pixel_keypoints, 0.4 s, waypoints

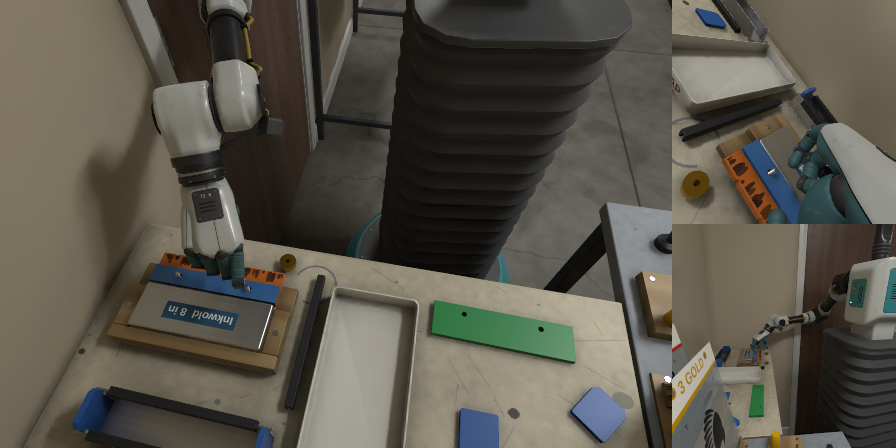R -144 59 623, 2 63 78, 25 75 -61, 28, tips 16 18 107, 16 77 108, 6 44 74, -10 40 66, -21 39 59. Base. Camera 610, -2 -57 -82

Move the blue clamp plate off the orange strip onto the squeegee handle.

R359486525381559507371591505t500501500i500499500m500500501r500500500l500500500 B500500500
